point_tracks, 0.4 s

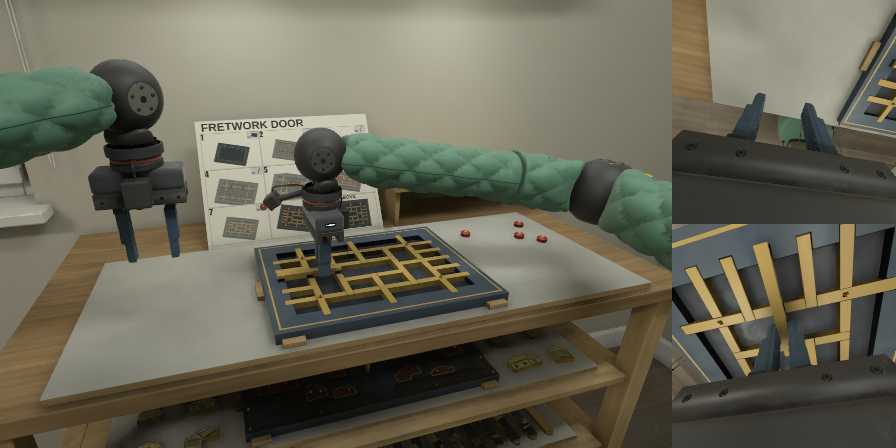R -24 79 758, 1 92 38, -28 -37 89, 11. L -259 37 588, 0 92 38, 96 -11 25, 45. Base. Camera 416, -1 -92 -39
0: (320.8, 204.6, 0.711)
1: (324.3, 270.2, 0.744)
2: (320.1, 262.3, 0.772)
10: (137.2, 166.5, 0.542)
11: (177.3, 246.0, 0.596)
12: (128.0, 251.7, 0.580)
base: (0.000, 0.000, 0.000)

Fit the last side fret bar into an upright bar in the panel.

0: (321.0, 210.6, 0.716)
1: (323.8, 274.1, 0.753)
2: (321.0, 268.9, 0.771)
10: (137.2, 166.4, 0.542)
11: (177.3, 245.9, 0.596)
12: (128.0, 251.6, 0.580)
